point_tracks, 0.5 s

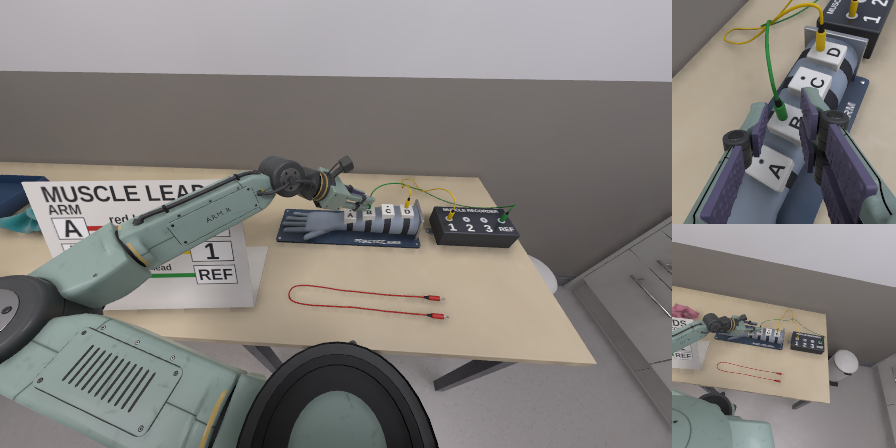R 69 -68 596, 70 9 71, 42 75 -51, 27. Base. Camera 531, 0 -68 -73
0: (328.4, 188.4, 0.511)
1: (356.7, 191.4, 0.608)
2: (365.2, 203.6, 0.584)
base: (0.000, 0.000, 0.000)

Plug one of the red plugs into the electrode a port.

0: (327.4, 183.1, 0.469)
1: (359.1, 187.7, 0.564)
2: (362.8, 204.6, 0.549)
